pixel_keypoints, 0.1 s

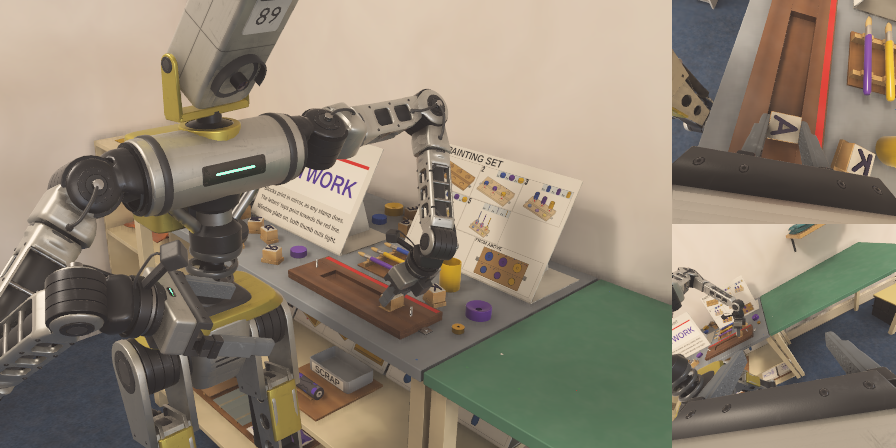R -116 116 891, 77 16 62, 49 48 -73, 110. L 125 161 1581, -38 58 71, 76 -23 60, 39. Base. Camera 1579, 0 -93 -37

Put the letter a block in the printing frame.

R318624500 L581563499568600502544615497 B500500500
